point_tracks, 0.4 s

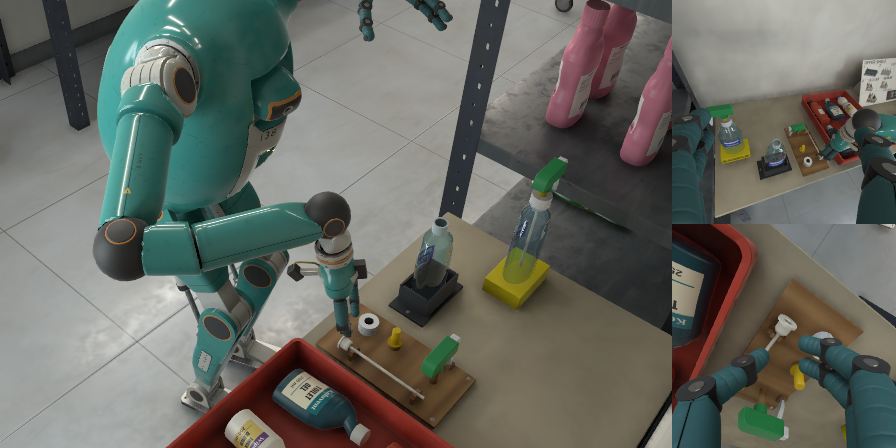R 20 164 1301, 14 76 64, 6 -65 76, 26, tips 0 -22 146, 12 21 146, -12 21 146. L 115 -327 1249, 41 87 -28, -86 27 -43, 126, tips 0 75 145, 12 -74 147, -12 -74 147. Base. Camera 1090, 6 -74 -68
0: (336.8, 268.3, 1.224)
1: (346.0, 328.6, 1.283)
2: (347.2, 308.5, 1.318)
3: (0.000, -0.022, 0.146)
4: (0.012, 0.021, 0.146)
5: (-0.012, 0.021, 0.146)
10: (374.0, -31.9, 1.282)
11: (367.6, 31.5, 1.217)
12: (440.6, 17.7, 1.280)
13: (0.000, 0.075, 0.145)
14: (0.012, -0.074, 0.147)
15: (-0.012, -0.074, 0.147)
base: (0.000, 0.000, 0.000)

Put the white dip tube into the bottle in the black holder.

0: (340.1, 266.7, 1.235)
1: (344.4, 330.1, 1.287)
2: (351.3, 311.6, 1.322)
10: (373.9, -32.0, 1.282)
11: (367.6, 31.4, 1.217)
12: (440.5, 17.6, 1.280)
